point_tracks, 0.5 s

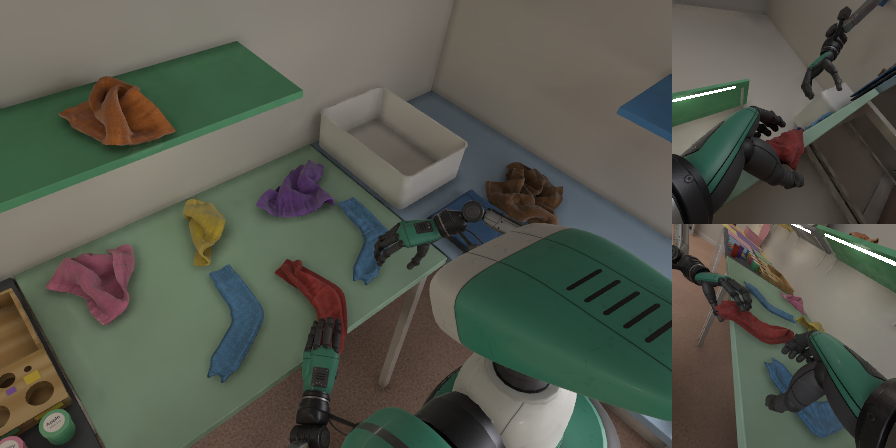R 146 95 1229, -40 67 63, -91 -17 -39, 71, tips 15 4 124, 21 89 125, 4 89 125, -13 90 122, -27 91 108. L -9 271 1154, 8 -31 95, -13 94 32, 83, tips 15 1 125, 21 -96 126, 4 -97 125, -13 -95 122, -27 -95 107. Base. Camera 1015, 9 -68 -72
0: (419.2, 229.0, 1.154)
1: (410.4, 264.3, 1.246)
2: (378.5, 259.0, 1.211)
3: (0.015, 0.004, 0.124)
4: (0.021, 0.089, 0.125)
5: (0.004, 0.089, 0.125)
6: (-0.013, 0.090, 0.122)
7: (-0.027, 0.091, 0.108)
10: (326.1, 371.9, 1.041)
11: (328.3, 360.1, 1.171)
12: (333.8, 321.4, 1.138)
13: (0.015, 0.001, 0.125)
14: (0.021, -0.096, 0.126)
15: (0.004, -0.097, 0.125)
16: (-0.013, -0.095, 0.122)
17: (-0.027, -0.095, 0.107)
base: (0.000, 0.000, 0.000)

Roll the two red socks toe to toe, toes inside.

0: (419.2, 229.0, 1.154)
1: (410.3, 264.3, 1.246)
2: (378.6, 259.0, 1.211)
3: (0.015, 0.003, 0.124)
5: (0.004, 0.090, 0.125)
7: (-0.027, 0.092, 0.109)
10: (326.0, 371.8, 1.033)
11: (328.6, 357.2, 1.160)
12: (333.3, 323.9, 1.133)
13: (0.015, -0.004, 0.125)
14: (0.021, -0.085, 0.125)
15: (0.004, -0.088, 0.125)
16: (-0.013, -0.085, 0.122)
17: (-0.028, -0.087, 0.109)
